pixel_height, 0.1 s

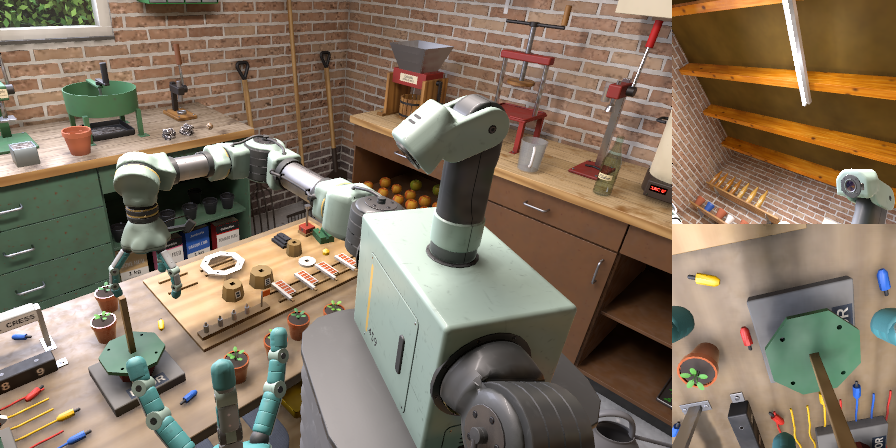R -358 613 831, 1 100 -7, 3 -7 -100, 118, tips 0 -68 147, 57 33 147, -58 33 147. L -98 338 340, -20 -82 53, 29 -57 -77, 142, tips 0 82 147, 71 -41 147, -71 -41 147. Base. Camera 813, 2 48 88, 100 -5 0

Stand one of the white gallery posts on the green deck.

R177296143495491499483t500505500i490494500m510494500 L214359475
